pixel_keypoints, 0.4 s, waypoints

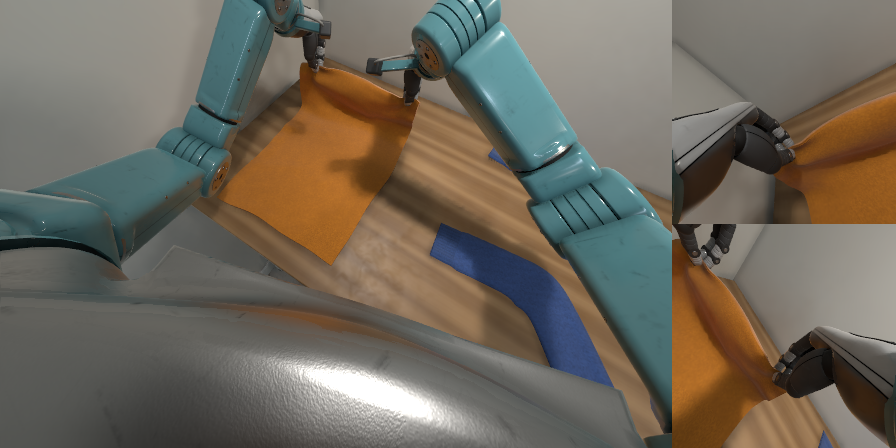R 153 -262 470, 8 30 95, 20 -94 28, 0, tips 16 43 122, 21 58 125, 4 55 124. L -46 -369 522, 7 30 95, -24 93 -28, 0, tips 15 -42 122, 21 -58 125, 4 -58 124. Base. Camera 1285, 0 -40 -92

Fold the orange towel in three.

R589219494571318495572307495t502518492i499483493m500494497 L468167495477269494480256498t502482492i499516493m500507497 B429521500
